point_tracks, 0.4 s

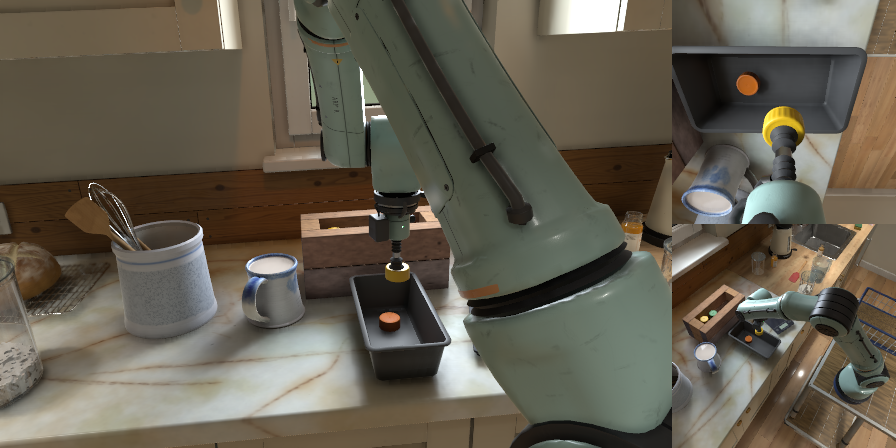R 96 68 767, 4 94 35, 32 32 -89, 0. Camera 1397, -4 -94 -35
0: (395.9, 193.9, 0.724)
1: (392.7, 263.4, 0.775)
2: (398.1, 268.4, 0.758)

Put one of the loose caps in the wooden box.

0: (390.6, 161.9, 0.798)
1: (386.0, 227.5, 0.849)
2: (390.8, 231.3, 0.831)
